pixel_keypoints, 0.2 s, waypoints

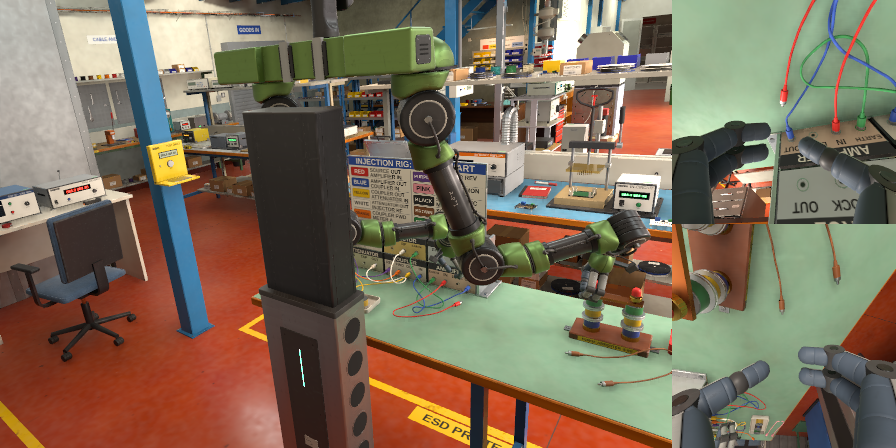R 664 190 1243, -18 90 40, -29 34 -90, 27, tips 0 -22 130, 12 22 131, -12 21 131. L 402 171 1577, 32 83 45, -54 -24 81, 27, tips 0 22 129, 12 -21 131, -12 -22 131. Base. Camera 838, -9 -94 -33

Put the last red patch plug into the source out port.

R762568510t500500500i500500500m500500500 L610543507611581509623590504t500500500i500500500m500500500 B500500500
